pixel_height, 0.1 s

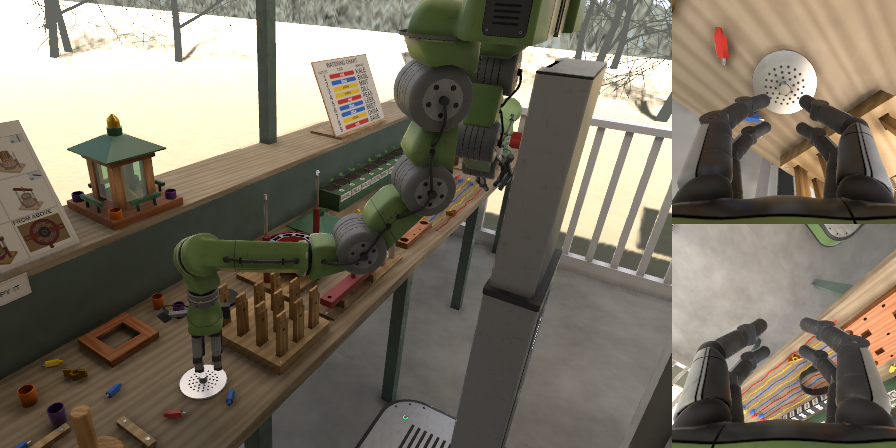R 561 583 1529, 0 100 0, -98 0 -21, 35, tips 18 -26 147, 18 26 147, -18 26 147, -18 -26 147. L -236 717 783, 1 100 0, -20 0 98, 32, tips 18 24 147, 18 -23 146, -18 -23 146, -18 23 146. Base. Camera 785, 2 44 90, 100 -5 0

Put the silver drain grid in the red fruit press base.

R490184202500500500501t500499500i500500500m500500500r500499500 L210364049500500500501t500500500i500500500m500500500r500500500 B500500500
